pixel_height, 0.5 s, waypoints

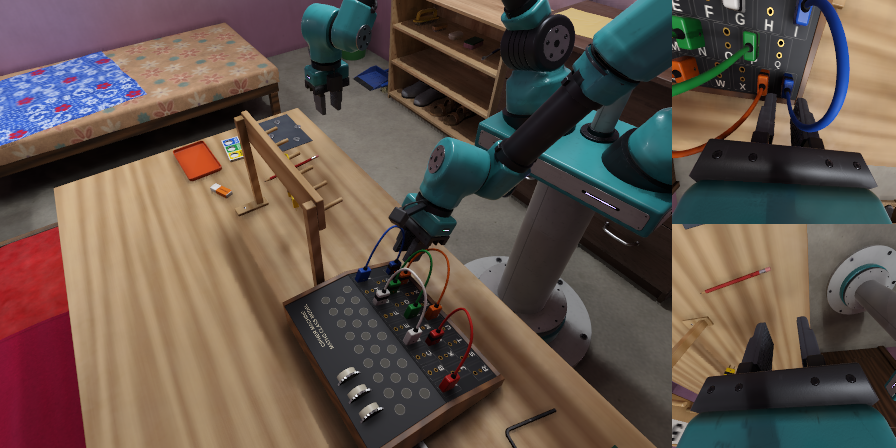R -47 520 941, -2 100 -1, 86 2 50, 32. L 108 607 526, -40 89 -23, -50 0 87, 21. Camera 689, -4 71 71, 100 5 0

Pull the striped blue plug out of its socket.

R327103163500500498500 L407250081500500500500
